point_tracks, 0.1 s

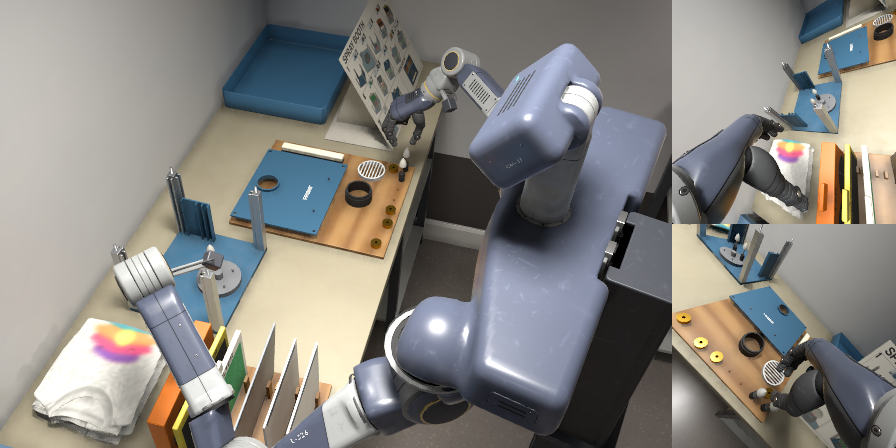R 165 -205 1736, 0 69 72, -100 -3 2, 29, tips 15 25 125, 23 69 126, 7 69 126, -10 40 66, -22 39 60. L -294 138 1219, 0 70 72, 37 67 -65, 96, tips 15 12 123, 21 -106 124, 4 -106 125, -13 -107 122, -28 -104 102. Base. Camera 2055, 0 -69 -72
0: (406.2, 98.3, 1.649)
1: (412.7, 138.9, 1.735)
2: (392.5, 138.4, 1.736)
3: (0.015, 0.025, 0.125)
4: (0.023, 0.069, 0.126)
5: (0.007, 0.069, 0.126)
6: (-0.010, 0.040, 0.066)
7: (-0.022, 0.039, 0.060)
10: (149.6, 257.1, 1.133)
11: (170.5, 329.4, 1.182)
12: (155.9, 279.2, 1.257)
13: (0.015, 0.012, 0.123)
14: (0.021, -0.106, 0.124)
15: (0.004, -0.106, 0.125)
16: (-0.013, -0.107, 0.122)
17: (-0.028, -0.104, 0.102)
base: (0.000, 0.000, 0.000)

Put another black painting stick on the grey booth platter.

0: (408.2, 104.8, 1.668)
1: (414.5, 144.7, 1.754)
2: (394.6, 144.2, 1.755)
3: (0.015, 0.026, 0.125)
6: (-0.010, 0.040, 0.065)
7: (-0.021, 0.039, 0.060)
10: (149.5, 257.2, 1.133)
11: (170.5, 329.5, 1.182)
12: (155.9, 279.3, 1.257)
